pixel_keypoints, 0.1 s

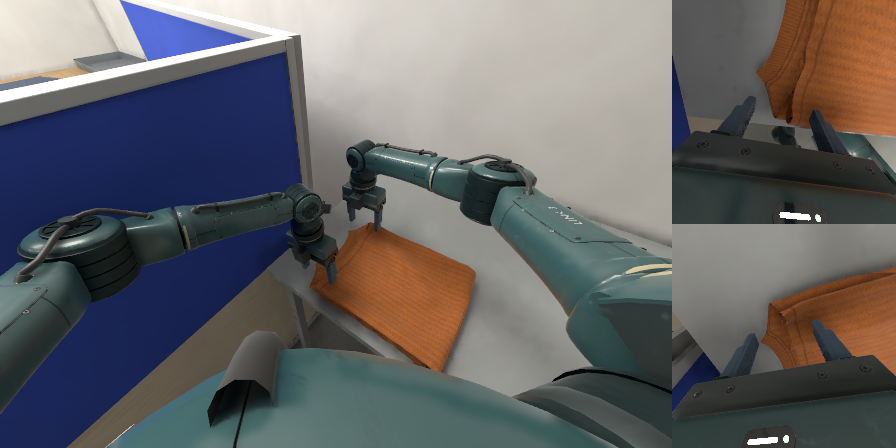R 84 -7 725, 10 75 66, 79 34 -51, 76. L -43 115 609, 11 74 66, 80 33 -51, 76. Base. Head -15 46. Camera 565, 0 -70 -72

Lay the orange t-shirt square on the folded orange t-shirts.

R526448511514490510541506511 L474521512499585508468559513 B500500500
